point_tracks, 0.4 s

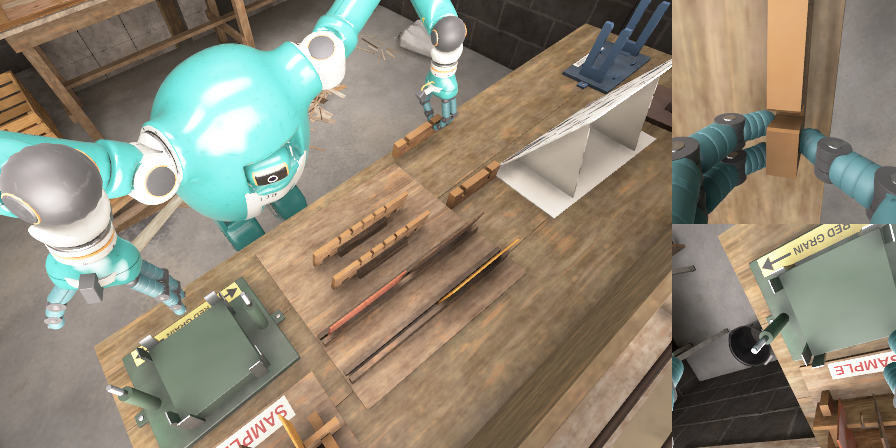R -292 116 500, -19 64 74, 94 -11 33, 126, tips 0 -75 146, 12 74 147, -12 74 147. L 269 -279 998, 10 59 81, -59 -62 52, 12, tips 0 17 145, 12 -13 146, -12 -13 146. Base. Camera 742, -7 -57 -82
0: (92.6, 257.7, 0.410)
1: (55.3, 318.8, 0.475)
2: (177.5, 298.8, 0.524)
3: (0.000, -0.075, 0.146)
4: (0.012, 0.074, 0.147)
5: (-0.012, 0.074, 0.147)
10: (440.5, 80.0, 0.901)
11: (430.3, 117.0, 1.006)
12: (439.1, 122.7, 0.989)
13: (0.000, 0.017, 0.145)
14: (0.012, -0.013, 0.146)
15: (-0.012, -0.013, 0.146)
base: (0.000, 0.000, 0.000)

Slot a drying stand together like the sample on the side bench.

0: (92.6, 257.4, 0.410)
1: (55.3, 318.5, 0.475)
2: (177.5, 298.6, 0.524)
10: (438.1, 80.1, 0.913)
11: (431.7, 120.4, 1.008)
12: (437.2, 123.4, 0.996)
13: (0.000, -0.004, 0.135)
14: (0.012, 0.003, 0.139)
15: (-0.012, 0.003, 0.139)
